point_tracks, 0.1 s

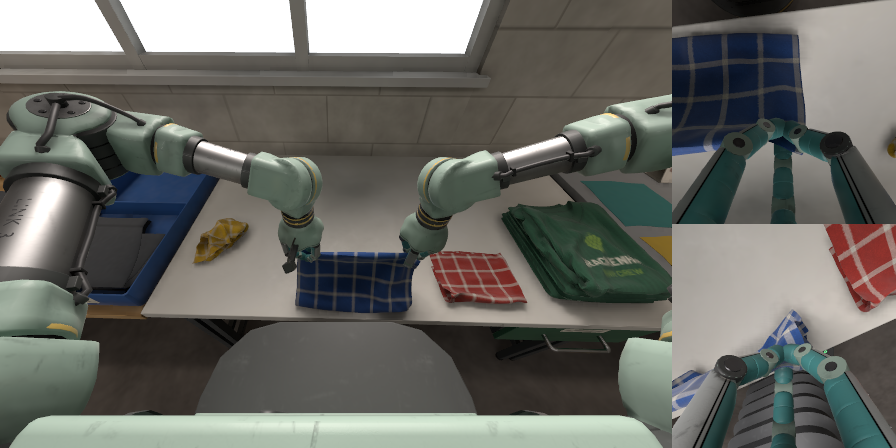R 182 82 546, 0 62 79, 48 69 -54, 0, tips 0 -6 147, 6 2 148, -9 5 149. L -75 74 550, -2 59 81, -92 29 -24, 0, tips 0 6 148, 7 -2 149, -8 -6 149. Base. Head 0 49. Camera 1429, 0 -66 -75
0: (425.2, 226.9, 0.451)
1: (407.0, 253.4, 0.551)
2: (412.5, 259.8, 0.540)
3: (0.000, -0.006, 0.147)
4: (0.006, 0.002, 0.148)
5: (-0.009, 0.005, 0.149)
10: (299.4, 224.7, 0.454)
11: (300.7, 254.6, 0.548)
12: (308.5, 252.0, 0.553)
13: (0.000, 0.006, 0.148)
14: (0.007, -0.002, 0.149)
15: (-0.008, -0.006, 0.149)
base: (0.000, 0.000, 0.000)
head: (0.000, 0.849)

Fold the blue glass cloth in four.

0: (418.8, 224.7, 0.489)
1: (399.1, 245.9, 0.597)
2: (412.0, 260.7, 0.569)
3: (0.000, 0.017, 0.132)
4: (-0.023, -0.013, 0.124)
5: (0.023, -0.013, 0.123)
10: (302.5, 222.7, 0.492)
11: (296.8, 253.5, 0.582)
12: (316.6, 246.8, 0.595)
13: (0.000, -0.018, 0.132)
14: (-0.026, 0.015, 0.122)
15: (0.024, 0.014, 0.123)
